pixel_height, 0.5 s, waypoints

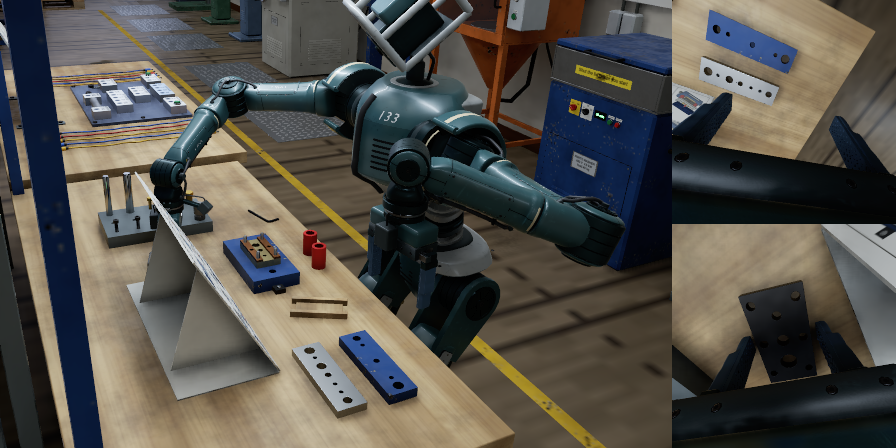R -355 795 1450, 0 100 0, 14 0 -99, 69. L 122 570 971, 0 100 0, 59 0 -81, 110. Base. Camera 809, 2 43 90, 100 -4 0

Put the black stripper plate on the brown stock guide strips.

R172255014500501500479 B500500500
